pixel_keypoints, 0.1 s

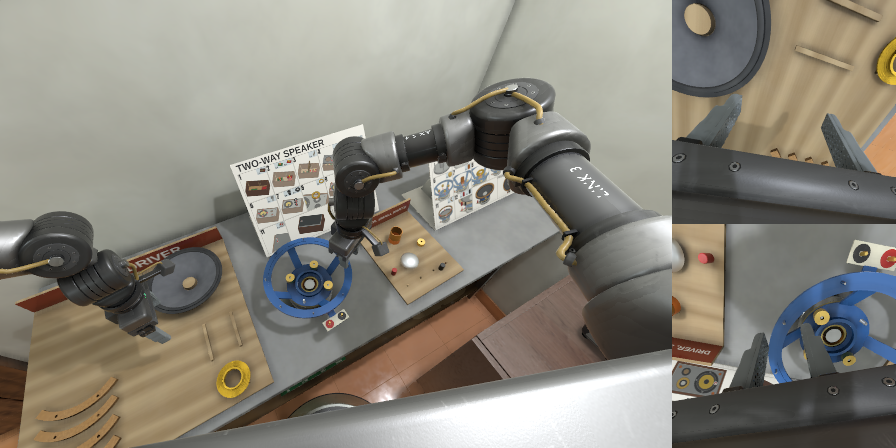R 33 82 699, 0 61 79, -57 65 -50, 37. L -402 216 630, 0 61 79, 55 66 -51, 88. Base. Camera 763, 0 -61 -79

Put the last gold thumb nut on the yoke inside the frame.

R535490529535519529526548520 L292609500329671500318612500 B500500500
